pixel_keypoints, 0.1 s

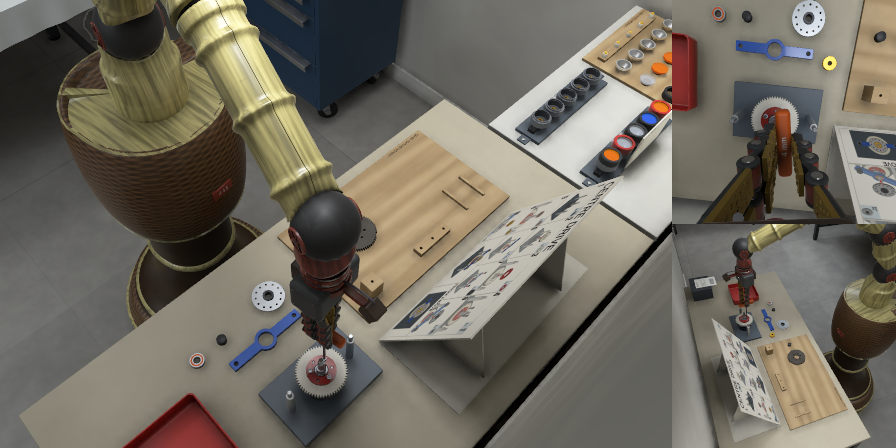R -17 159 904, -2 57 82, 61 -65 46, 15. Base. Camera 1039, 1 -56 -83

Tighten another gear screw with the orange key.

R488597495485659499492645493 B500500500
